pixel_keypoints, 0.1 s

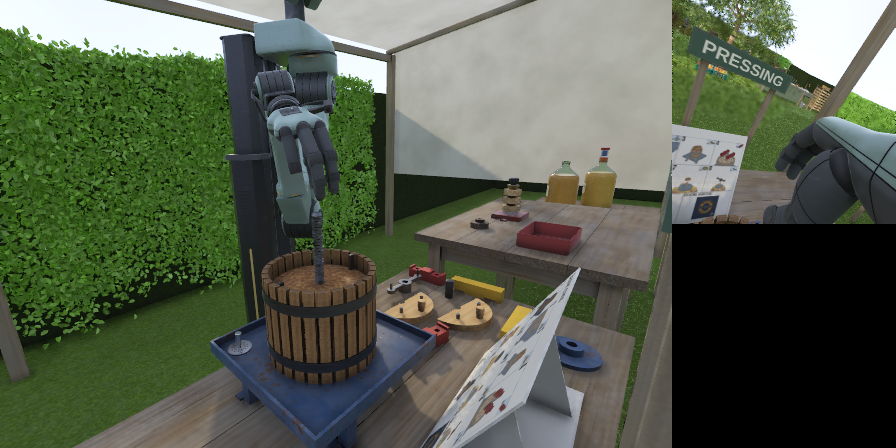R -23 -61 549, 26 97 1, 19 -4 -98, 45, tips 19 24 149, 31 88 150, 8 89 150, -13 48 79. Base. Camera 519, -3 -97 -26

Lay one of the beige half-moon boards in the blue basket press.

R490349513500456517515445515t500501500i500499500m500499500r500500499 B500500500
